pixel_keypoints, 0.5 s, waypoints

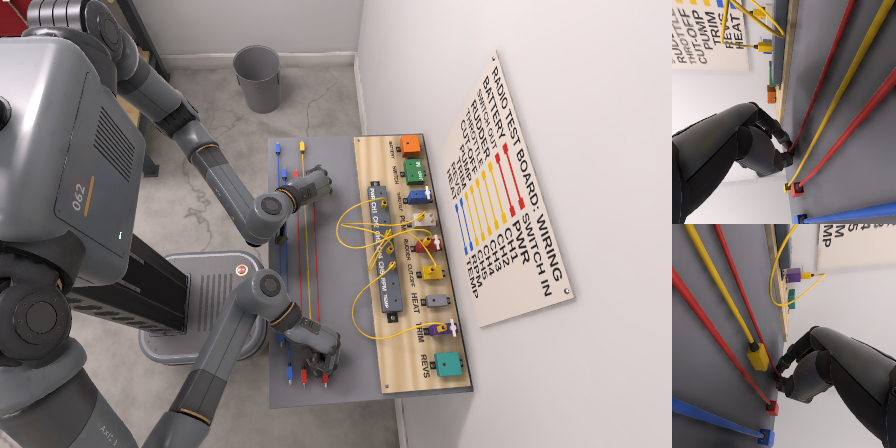R -26 304 775, 6 95 31, 99 -1 -15, 0, tips 14 38 122, 24 57 125, 6 45 64, -14 43 56. L -54 -117 948, -8 -47 88, -97 23 3, 0, tips 15 -38 123, 24 -57 125, 6 -45 64, -14 -43 57. Base. Camera 850, 5 -38 -92

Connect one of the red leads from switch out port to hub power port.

R493638404491705440500705442t510517494i499480491m500500500r500500500 L485429444478420461487416462t509485494i498517493m500500500r500501500 B500500500
